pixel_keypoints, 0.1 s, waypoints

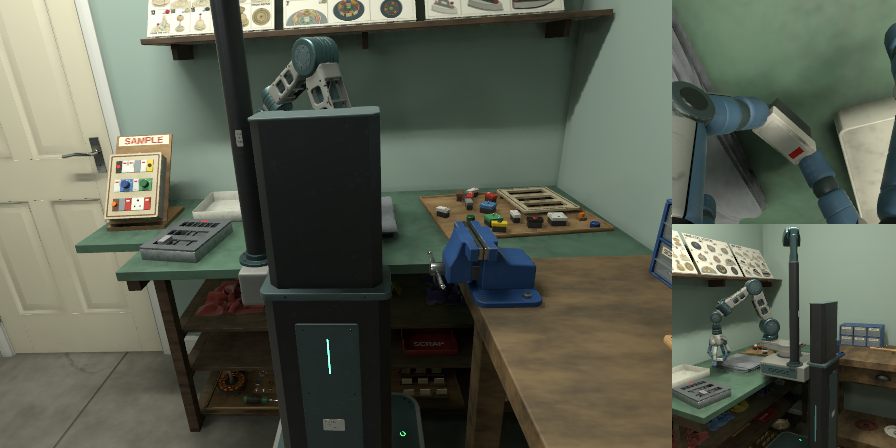R -175 -94 1426, 13 91 39, -40 -31 86, 38, tips 0 -28 156, 97 0 155, 0 29 156, -100 0 155. Base. Camera 539, -6 -93 -37

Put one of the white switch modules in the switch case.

R396412485403467488404461481t500524488i500500500m500463478r500500500 B500500500
